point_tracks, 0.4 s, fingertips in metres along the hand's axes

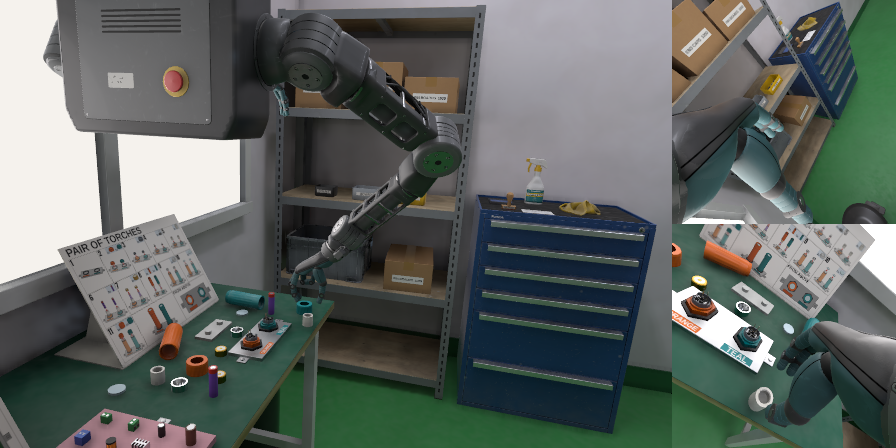R -78 205 1231, -4 97 23, -96 -10 25, 46, tips 15 14 124, 24 75 125, 6 76 125, -10 40 65. L -216 -378 1483, -5 97 23, -77 11 -63, 96, tips 15 12 123, 21 -106 124, 4 -106 125, -13 -107 122. Base. Camera 563, 4 -97 -22
0: (308.2, 255.3, 1.203)
1: (318.4, 298.1, 1.223)
2: (295.9, 294.8, 1.239)
3 thumb: (0.015, 0.014, 0.124)
4 index: (0.024, 0.075, 0.125)
5 middle: (0.006, 0.076, 0.125)
6 ring: (-0.010, 0.040, 0.065)
10: (271.3, 72.8, 1.455)
11: (255.4, 109.4, 1.446)
12: (285.1, 111.3, 1.519)
13 thumb: (0.015, 0.012, 0.123)
14 index: (0.021, -0.106, 0.124)
15 middle: (0.004, -0.106, 0.125)
16 ring: (-0.013, -0.107, 0.122)
base: (0.000, 0.000, 0.000)

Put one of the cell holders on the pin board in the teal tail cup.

0: (307.9, 260.9, 1.207)
1: (317.1, 303.3, 1.228)
2: (296.5, 300.2, 1.243)
3 thumb: (0.015, 0.019, 0.124)
5 middle: (0.006, 0.074, 0.125)
6 ring: (-0.010, 0.040, 0.066)
10: (271.3, 72.9, 1.455)
11: (255.3, 109.5, 1.446)
12: (285.1, 111.4, 1.519)
